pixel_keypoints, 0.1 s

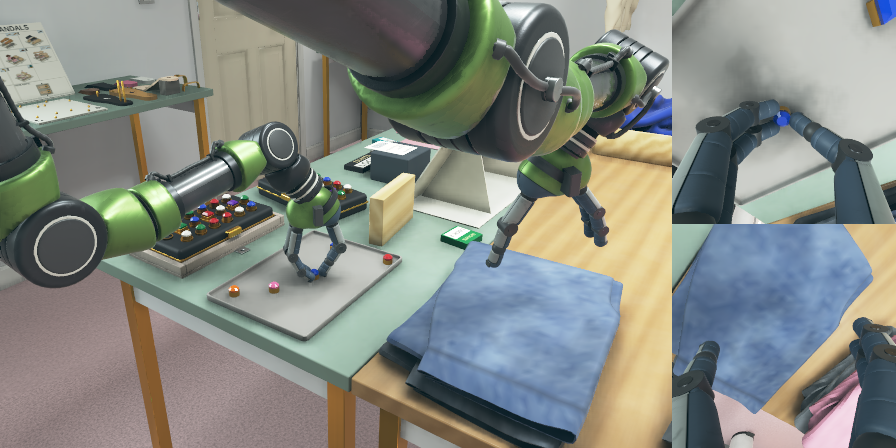R 283 28 751, 12 82 55, 97 -22 12, 126, tips 0 -75 146, 12 74 147, -12 74 147. L -36 79 972, 1 91 42, 97 -12 23, 9, tips 0 14 145, 12 -13 146, -12 -11 147. Camera 503, -1 -91 -42

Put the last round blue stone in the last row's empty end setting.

R716412500 L472449491480543490469546492t500488495i500509496m500509496
